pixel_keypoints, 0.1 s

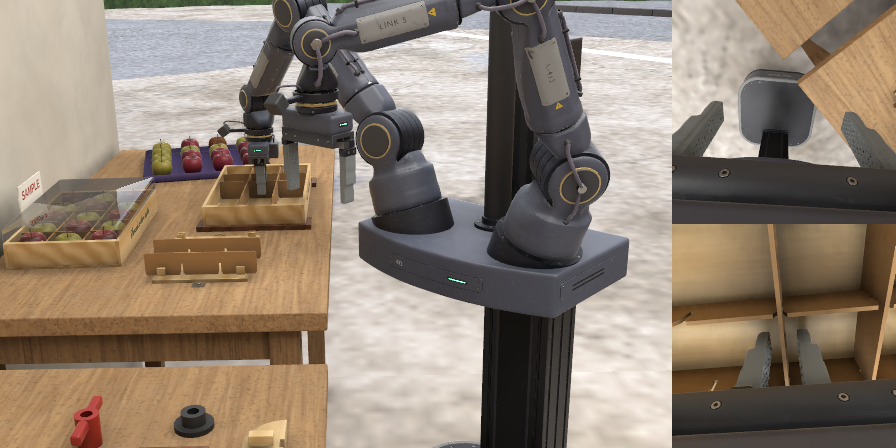R -182 -89 2059, 3 95 31, 1 -31 95, 23. L -26 -56 1292, 3 95 31, -71 -20 68, 110. Base. Camera 578, -3 -95 -31

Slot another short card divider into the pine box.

R422357493 L480330500455435500512456500 B500500500
